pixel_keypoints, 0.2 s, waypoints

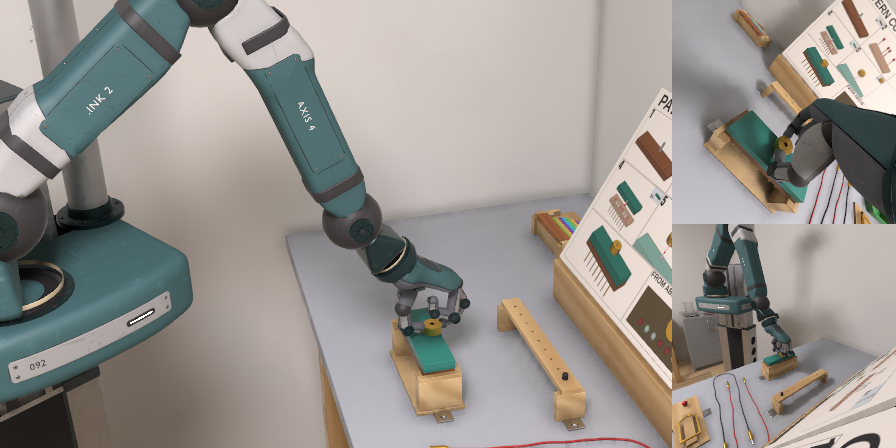R 135 151 1390, 6 90 44, 94 -20 27, 11, tips 17 28 107, 18 64 108, 6 45 63. Base. Camera 837, -6 -89 -44

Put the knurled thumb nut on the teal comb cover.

R594548500584665500608657501t501498500i501504500m500500502 B500500500
